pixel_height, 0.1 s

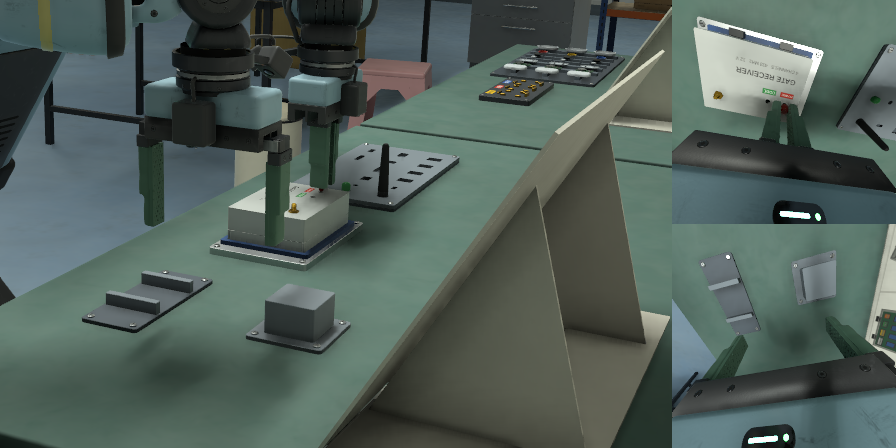R -95 303 953, 1 100 0, 92 -1 -38, 110. L 1 342 1268, 0 100 -1, 38 1 93, 10. Base. Camera 412, 1 30 95, 100 -5 0

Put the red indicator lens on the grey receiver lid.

L322177068500500500490 B500500500
